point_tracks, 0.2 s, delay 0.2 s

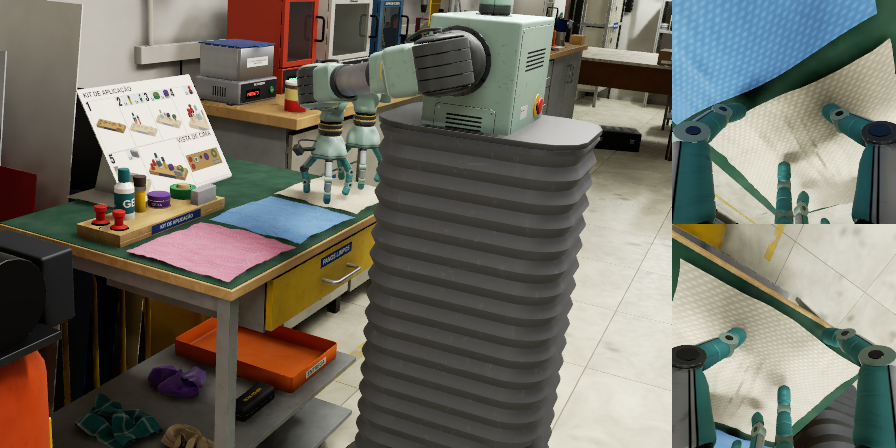R 65 -123 2187, -7 95 31, 87 20 -44, 95, tips 0 -56 146, 48 28 146, -48 28 147. L -24 -82 2042, -6 95 30, -88 -20 43, 96, tips 0 56 147, 48 -28 147, -49 -28 147. Base. Camera 1382, 6 -95 -31
0: (362.3, 134.3, 2.150)
1: (340.4, 174.0, 2.213)
2: (378.0, 181.5, 2.162)
3: (0.000, -0.056, 0.146)
4: (0.048, 0.028, 0.146)
5: (-0.048, 0.028, 0.147)
10: (328.3, 144.4, 2.005)
11: (305.7, 186.7, 2.067)
12: (345.7, 194.9, 2.016)
13: (0.000, 0.056, 0.147)
14: (0.048, -0.028, 0.147)
15: (-0.049, -0.028, 0.147)
base: (0.000, 0.000, 0.000)

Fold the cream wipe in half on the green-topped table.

0: (362.3, 136.3, 2.152)
1: (340.4, 175.9, 2.214)
2: (378.0, 183.4, 2.164)
5: (-0.048, 0.028, 0.146)
10: (328.2, 146.4, 2.006)
11: (305.7, 188.6, 2.068)
12: (345.5, 196.9, 2.018)
13: (0.000, 0.055, 0.146)
14: (0.049, -0.028, 0.147)
15: (-0.048, -0.028, 0.147)
